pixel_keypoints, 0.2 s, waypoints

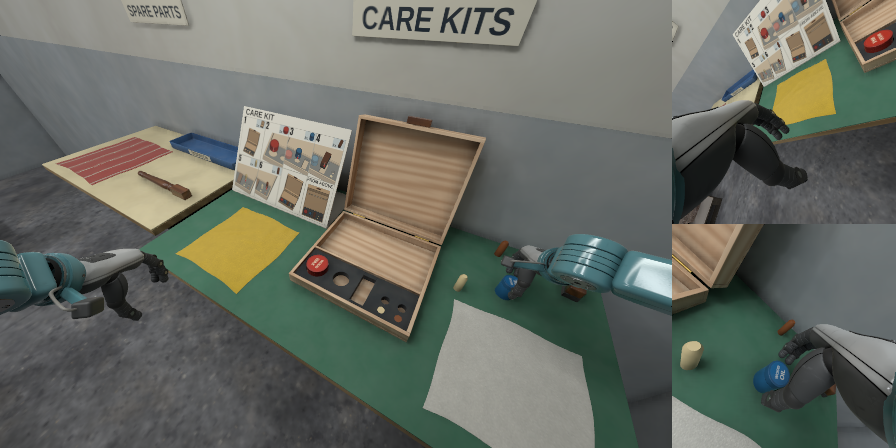R 415 134 568, 0 73 68, 50 -59 64, 58, tips 15 10 125, 23 84 126, 6 83 125. L -350 130 452, 0 74 68, 0 68 -74, 61, tips 15 -9 124, 24 -85 125, 6 -85 125. Base. Head 0 43. Camera 1336, 0 -74 -68

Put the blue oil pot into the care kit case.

R702537512673605515674572507t500504500i500498500m500498500 L271540500298636495324574504t500500500i500500500m501500500 E500500
